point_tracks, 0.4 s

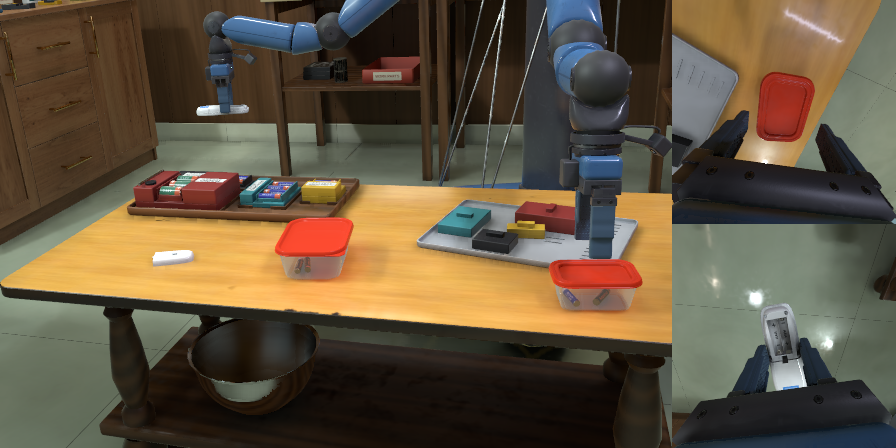R -311 -334 2070, 6 93 36, -2 36 -93, 44. L 361 23 1025, 3 98 22, -13 22 -97, 94. Base. Camera 505, -6 -93 -36
0: (220.7, 62.9, 2.027)
1: (227.5, 103.2, 2.100)
2: (223.8, 107.9, 2.040)
10: (595.5, 154.3, 0.998)
11: (600.2, 249.6, 0.970)
12: (583.5, 229.8, 1.080)
base: (0.000, 0.000, 0.000)

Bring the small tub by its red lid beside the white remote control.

0: (220.8, 62.8, 2.027)
1: (227.2, 103.4, 2.095)
2: (224.1, 107.4, 2.044)
10: (594.0, 165.6, 1.003)
11: (598.7, 260.8, 0.974)
12: (582.1, 240.0, 1.084)
